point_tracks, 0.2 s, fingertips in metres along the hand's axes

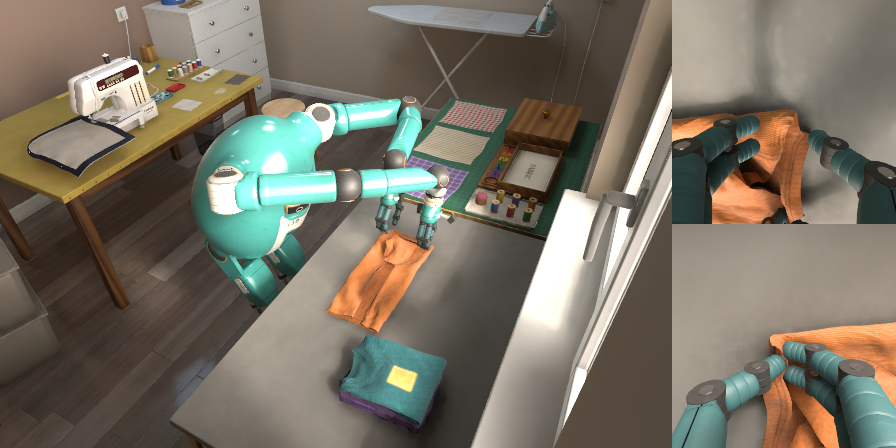R 291 65 1574, -6 88 47, -54 37 -76, 0, tips 0 -7 142, 12 6 145, -12 6 145. L 179 3 1629, -1 85 53, 65 -40 65, 42, tips 0 30 146, 12 -29 146, -12 -29 147. Base. Camera 1066, -5 -78 -62
0: (430.5, 209.9, 1.518)
1: (426.2, 241.9, 1.582)
2: (423.8, 244.4, 1.567)
3 thumb: (0.000, -0.007, 0.142)
4 index: (0.012, 0.006, 0.145)
5 middle: (-0.012, 0.006, 0.145)
10: (391.2, 192.2, 1.565)
11: (393.9, 220.3, 1.649)
12: (383.2, 227.6, 1.609)
13 thumb: (0.000, 0.030, 0.146)
14 index: (0.012, -0.029, 0.146)
15 middle: (-0.012, -0.029, 0.147)
base: (0.000, 0.000, 0.000)

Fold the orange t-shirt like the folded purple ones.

0: (430.5, 210.6, 1.519)
1: (426.1, 242.5, 1.583)
2: (423.7, 245.0, 1.568)
3 thumb: (0.000, 0.007, 0.135)
4 index: (0.012, -0.006, 0.139)
5 middle: (-0.012, -0.005, 0.139)
10: (389.4, 194.8, 1.565)
11: (391.8, 222.2, 1.651)
12: (381.9, 230.5, 1.607)
13 thumb: (0.000, 0.032, 0.146)
